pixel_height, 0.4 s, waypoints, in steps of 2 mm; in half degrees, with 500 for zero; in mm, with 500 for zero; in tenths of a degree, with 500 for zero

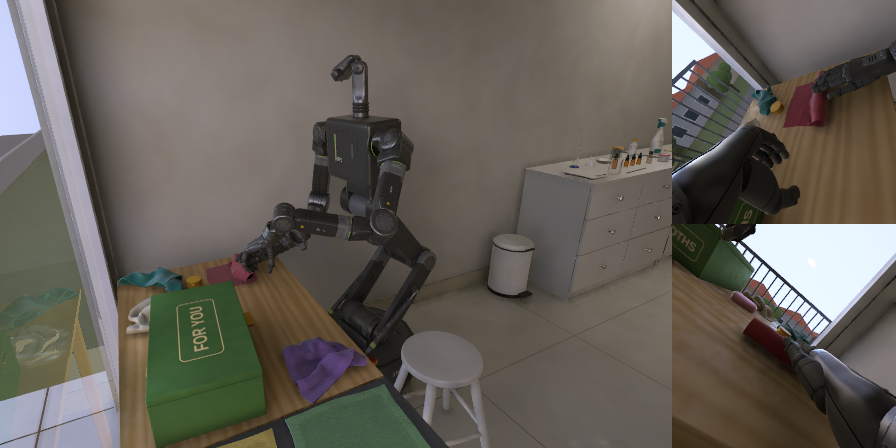R -313 734 1431, -42 88 -22, -78 -47 -41, 31, tips 56 104 75, 27 146 94, 4 153 102, -18 145 97, -40 124 83. L -252 596 1186, 0 100 0, 92 0 -39, 40, tips 15 -19 124, 21 -74 125, 4 -75 125, -12 -75 122, -27 -77 110. Base. Camera 1419, -1 35 94, 100 1 0

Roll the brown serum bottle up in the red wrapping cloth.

R264269344500500500501t500500500i500501500m500500500r500499501l501500500 L261267412500500500499t500500500i500500500m500500500r500500500l500499500 B500500500
